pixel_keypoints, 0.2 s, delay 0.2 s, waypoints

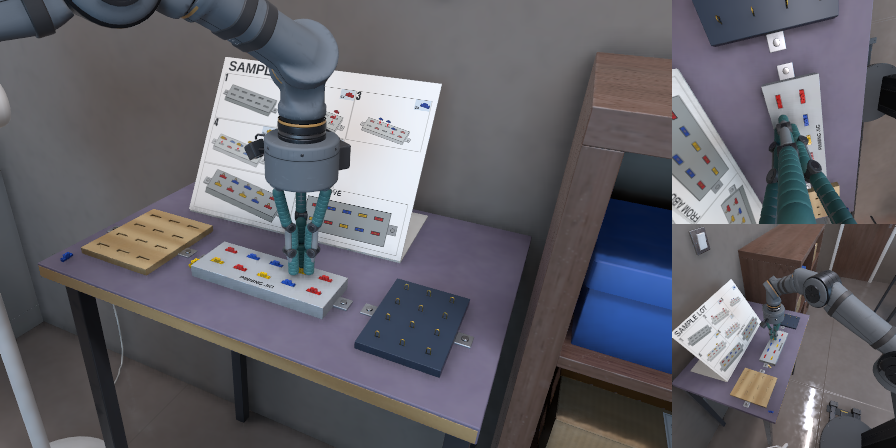R -52 60 759, -4 88 47, 9 47 -88, 10. Base. Camera 441, 4 -89 -46

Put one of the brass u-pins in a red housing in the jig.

R465447499464547502465566496 B500501500
